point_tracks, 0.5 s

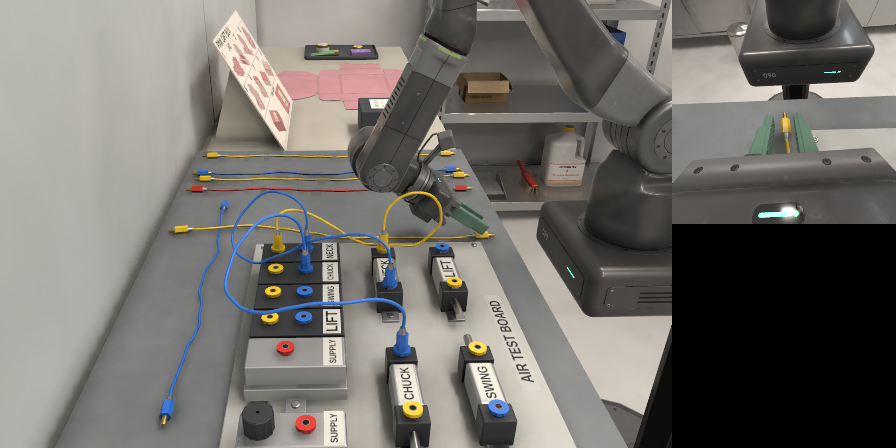R 241 -4 1061, 82 48 32, 8 46 -88, 24. Base. Camera 524, 0 -88 -47
0: (422.1, 185.8, 1.023)
1: (472.7, 214.9, 1.081)
2: (479.9, 226.9, 1.042)
base: (0.000, 0.000, 0.000)

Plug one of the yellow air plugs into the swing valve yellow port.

0: (421.4, 195.7, 1.030)
1: (473.7, 227.1, 1.078)
2: (477.0, 232.8, 1.060)
